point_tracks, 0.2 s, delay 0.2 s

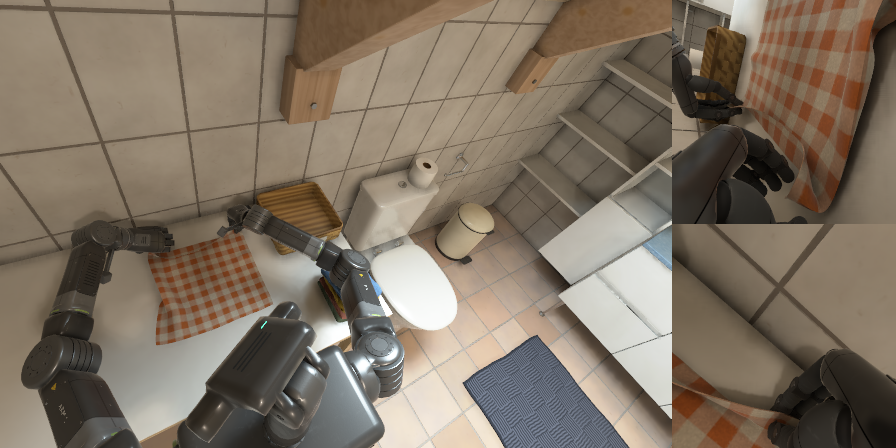R -349 18 1152, -28 54 80, -54 -77 33, 0, tips 15 41 124, 21 54 126, 4 48 125, -13 47 122, -27 49 110. L -563 73 1036, -33 13 94, -94 -1 -33, 32, tips 15 -23 124, 21 -70 125, 4 -70 125, -13 -72 122, -28 -73 109. Base. Camera 994, 23 -60 -76
0: (235.6, 208.3, 1.056)
1: (235.6, 230.4, 1.148)
2: (233.0, 225.9, 1.155)
3: (0.015, 0.041, 0.124)
4: (0.021, 0.054, 0.126)
5: (0.004, 0.048, 0.125)
6: (-0.013, 0.047, 0.122)
7: (-0.027, 0.049, 0.110)
10: (146.9, 243.7, 0.924)
11: (145.2, 246.5, 1.027)
12: (163.9, 246.3, 1.044)
13: (0.015, -0.023, 0.124)
14: (0.021, -0.070, 0.125)
15: (0.004, -0.070, 0.125)
16: (-0.013, -0.072, 0.122)
17: (-0.028, -0.073, 0.109)
base: (0.000, 0.000, 0.000)

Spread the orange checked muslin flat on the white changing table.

0: (235.6, 208.3, 1.056)
1: (235.5, 230.4, 1.148)
2: (233.0, 225.9, 1.155)
3: (0.016, 0.053, 0.119)
4: (0.020, 0.045, 0.123)
5: (0.004, 0.045, 0.124)
6: (-0.013, 0.048, 0.122)
10: (147.3, 244.6, 0.931)
11: (145.6, 247.2, 1.035)
12: (164.1, 247.0, 1.052)
13: (0.015, -0.024, 0.124)
